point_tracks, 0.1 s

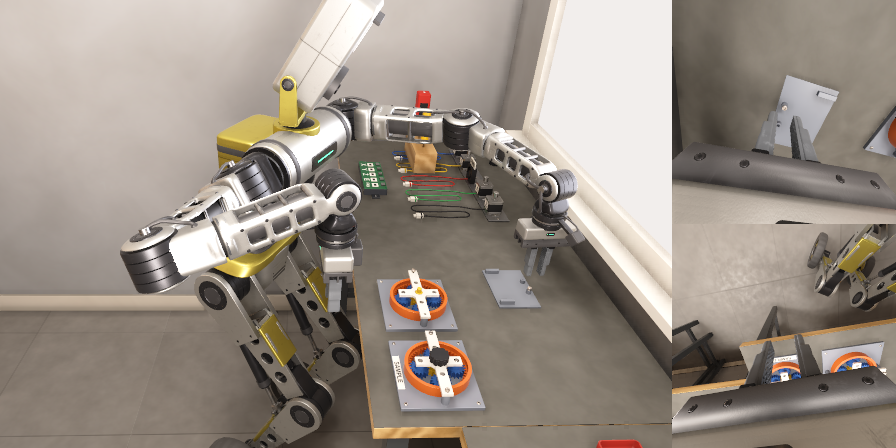R -6 130 981, -4 86 51, -11 -51 85, 30. L 442 101 1244, -3 86 51, -99 3 -12, 20. Base. Camera 773, 4 -86 -51
0: (334.3, 239.1, 0.920)
1: (333.0, 305.9, 0.960)
2: (330.1, 288.2, 1.002)
10: (545.9, 221.9, 1.182)
11: (525.2, 268.7, 1.241)
12: (542.2, 267.9, 1.246)
base: (0.000, 0.000, 0.000)

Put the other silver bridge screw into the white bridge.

0: (334.4, 239.1, 0.920)
1: (333.0, 305.9, 0.960)
2: (330.1, 288.2, 1.003)
10: (545.0, 225.3, 1.186)
11: (524.4, 271.9, 1.245)
12: (541.4, 271.1, 1.249)
